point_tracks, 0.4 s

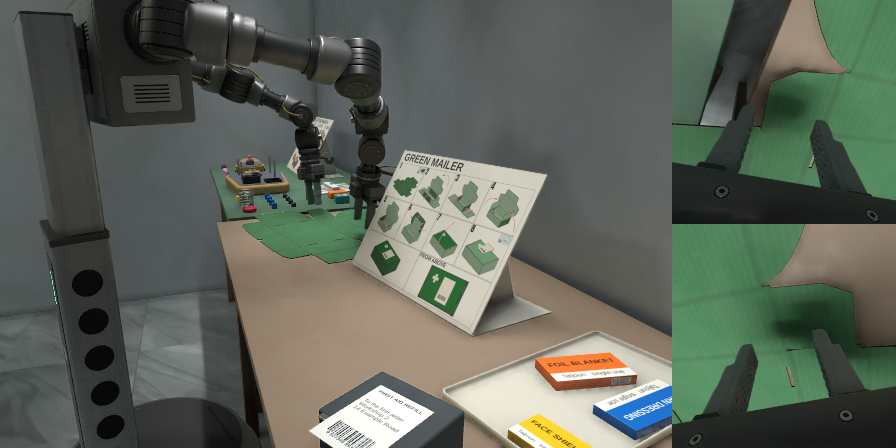R 76 -11 1432, -8 89 45, 46 43 -77, 50. L -71 -76 1704, 10 99 11, 45 5 -89, 50. Base. Camera 1200, -2 -96 -26
0: (366.9, 179.2, 1.378)
1: (355.9, 213.7, 1.459)
2: (368.5, 224.5, 1.405)
10: (309.6, 164.1, 1.691)
11: (318.0, 200.3, 1.673)
12: (309.3, 200.1, 1.735)
base: (0.000, 0.000, 0.000)

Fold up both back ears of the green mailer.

0: (373.6, 187.6, 1.352)
1: (363.4, 224.4, 1.427)
2: (376.8, 234.1, 1.371)
10: (308.1, 171.3, 1.713)
11: (316.0, 207.3, 1.695)
12: (307.3, 206.6, 1.758)
